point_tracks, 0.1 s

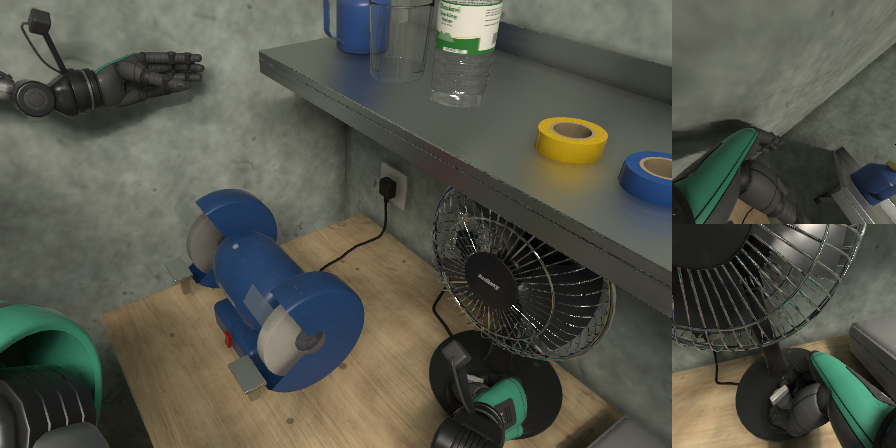R 208 242 775, -17 10 98, 97 -14 19, 14, tips 15 26 124, 15 67 125, 6 43 73, -10 40 65, -21 39 59. L -236 -240 813, 100 5 5, 2 57 -82, 96, tips 15 12 123, 21 -106 124, 4 -106 125, -13 -107 122, -28 -104 102. Camera 697, 0 -82 -58
0: (513.3, 401.8, 0.657)
1: (462.0, 384.8, 0.772)
2: (482.8, 380.4, 0.778)
3: (0.015, 0.026, 0.124)
4: (0.015, 0.067, 0.125)
5: (0.006, 0.043, 0.073)
6: (-0.010, 0.040, 0.065)
7: (-0.021, 0.039, 0.059)
10: (108.8, 66.6, 0.806)
11: (177.4, 84.4, 0.765)
12: (193.8, 60.6, 0.860)
13: (0.015, 0.012, 0.123)
14: (0.021, -0.106, 0.124)
15: (0.004, -0.106, 0.125)
16: (-0.013, -0.107, 0.122)
17: (-0.028, -0.104, 0.102)

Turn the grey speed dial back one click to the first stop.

0: (511.1, 402.2, 0.657)
1: (465.8, 383.8, 0.774)
2: (478.2, 381.5, 0.777)
3: (0.016, 0.039, 0.121)
4: (0.017, 0.055, 0.122)
5: (0.006, 0.043, 0.070)
6: (-0.010, 0.040, 0.063)
7: (-0.021, 0.039, 0.057)
